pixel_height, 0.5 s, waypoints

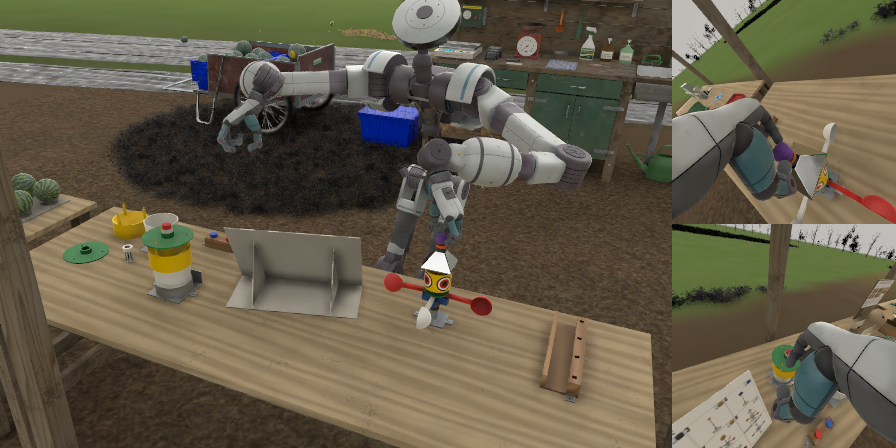R -286 632 1753, 12 93 -35, -95 0 -32, 20, tips 24 30 133, 25 87 135, 8 54 93. L 323 808 1510, -1 100 1, -43 -1 90, 19, tips 24 -30 133, 25 -85 136, 9 -54 93. Base. Camera 1085, 1 45 89, 100 -1 0

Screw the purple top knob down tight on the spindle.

R241151453500500500501t500500500i500500500m500500499 L442241272500501499493t501495500i501505499m500500500 B500500500
